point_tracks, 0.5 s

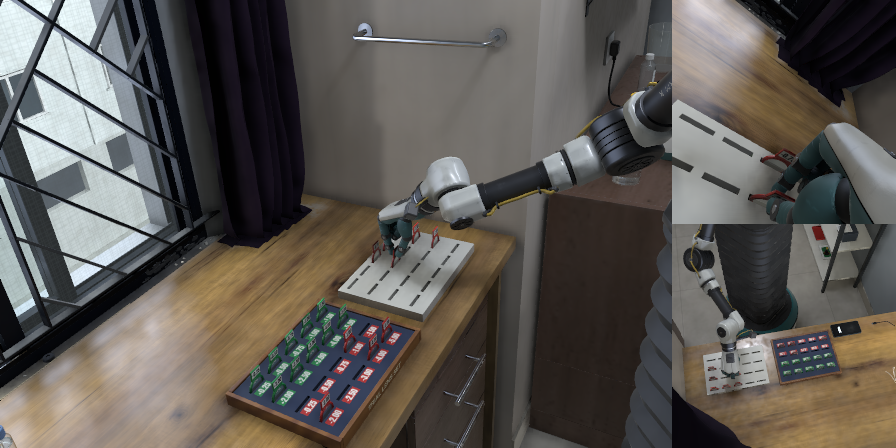R 125 56 1347, 3 85 53, -80 -31 52, 0, tips 15 37 124, 17 52 126, 7 44 74, -9 41 66, -21 39 60. Base. Camera 1531, -9 -86 -50
0: (395.3, 200.4, 1.283)
1: (397.9, 250.6, 1.342)
2: (389.9, 247.5, 1.353)
3: (0.015, 0.037, 0.124)
4: (0.017, 0.052, 0.126)
5: (0.007, 0.044, 0.074)
6: (-0.009, 0.041, 0.066)
7: (-0.021, 0.039, 0.060)
base: (0.000, 0.000, 0.000)

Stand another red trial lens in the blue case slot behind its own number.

0: (393.8, 181.0, 1.253)
1: (396.4, 233.3, 1.312)
2: (388.3, 230.2, 1.322)
3: (0.015, 0.042, 0.123)
4: (0.017, 0.045, 0.124)
5: (0.007, 0.044, 0.068)
6: (-0.010, 0.041, 0.061)
7: (-0.020, 0.040, 0.055)
